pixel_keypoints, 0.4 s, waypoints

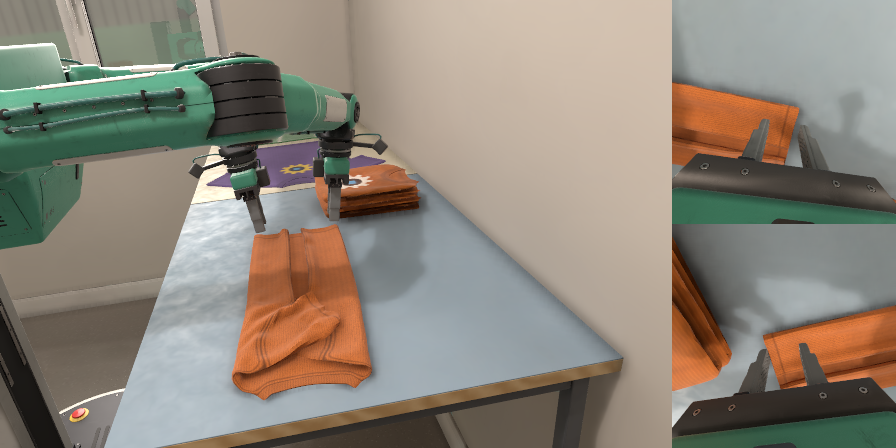R -5 -26 993, -4 94 34, 9 34 -94, 40. L -161 -2 996, 22 91 34, -11 -32 94, 39. Base. Camera 428, -9 -91 -40

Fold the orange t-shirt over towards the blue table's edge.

R490423526491498524494511525 L416437514427509512426524513
